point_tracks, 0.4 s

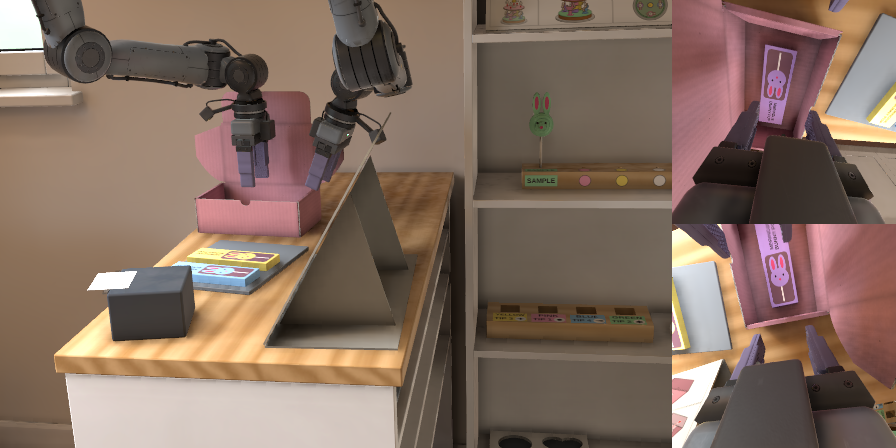R -33 -91 1855, -32 87 37, 30 -28 91, 60. L -164 -96 1880, 5 96 29, -29 29 -91, 67. Base. Camera 534, -5 -96 -28
0: (337.5, 122.6, 1.810)
1: (311.8, 182.2, 1.818)
2: (324.7, 172.7, 1.891)
10: (249.3, 116.7, 1.846)
11: (246.0, 180.7, 1.841)
12: (261.7, 170.3, 1.920)
base: (0.000, 0.000, 0.000)

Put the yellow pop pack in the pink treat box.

0: (337.3, 122.9, 1.809)
1: (311.7, 182.6, 1.817)
2: (324.6, 173.1, 1.890)
10: (235.1, 124.1, 1.726)
11: (230.0, 192.5, 1.720)
12: (249.5, 181.3, 1.799)
